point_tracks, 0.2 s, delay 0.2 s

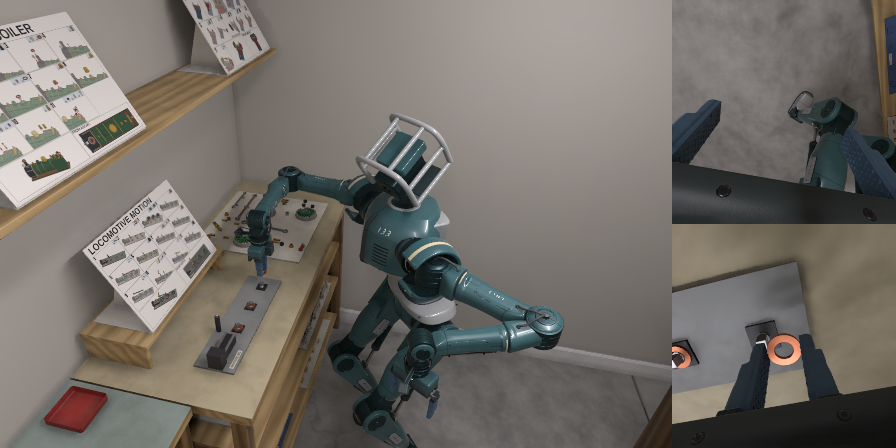R -260 160 1671, -2 84 54, 23 -52 82, 29. L 202 468 1272, -2 84 54, -72 -39 58, 110. Base. Camera 1107, 2 -84 -54
0: (258.6, 240.6, 1.606)
1: (258.5, 272.9, 1.651)
2: (263.4, 264.6, 1.691)
10: (415.6, 367.9, 1.207)
11: (391.3, 384.1, 1.309)
12: (430.7, 413.4, 1.234)
base: (0.000, 0.000, 0.000)

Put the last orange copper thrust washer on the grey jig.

0: (257.2, 248.0, 1.592)
1: (257.7, 279.3, 1.642)
2: (261.4, 273.0, 1.672)
10: (415.7, 367.8, 1.207)
11: (391.3, 384.1, 1.309)
12: (430.7, 413.4, 1.234)
